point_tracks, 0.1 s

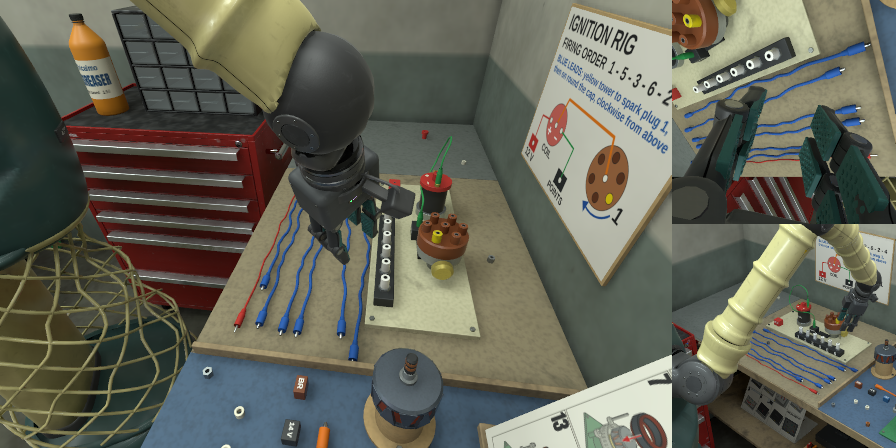R 15 11 467, 13 47 87, -72 65 -25, 41. Base. Camera 520, -1 -79 -61
0: (335.0, 179.3, 0.363)
1: (362.2, 216.8, 0.475)
2: (330.0, 246.5, 0.460)
base: (0.000, 0.000, 0.000)

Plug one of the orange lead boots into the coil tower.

0: (323.5, 206.1, 0.334)
1: (356.5, 235.8, 0.447)
2: (314.9, 264.9, 0.436)
